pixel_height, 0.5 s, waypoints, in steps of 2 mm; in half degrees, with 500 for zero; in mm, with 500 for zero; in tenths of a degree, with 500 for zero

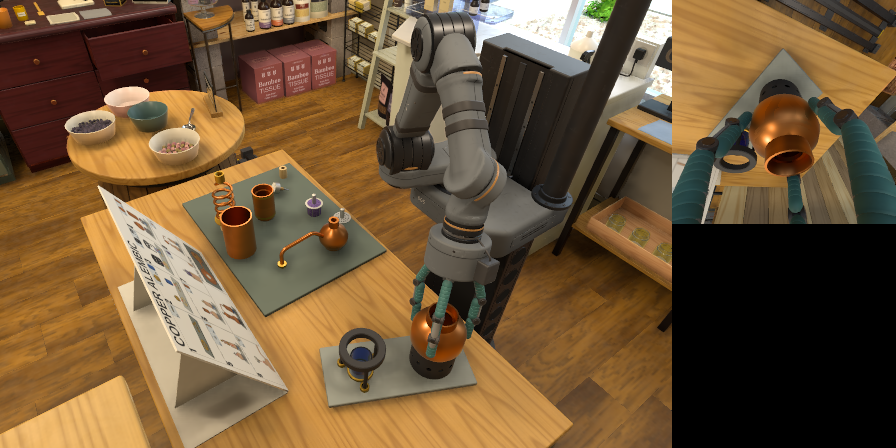R 194 701 487, -8 95 -29, 99 11 9, 97. Base. Camera 1641, 1 67 74, 100 -1 0

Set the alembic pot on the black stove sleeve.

R437332469499500500514 B500500500
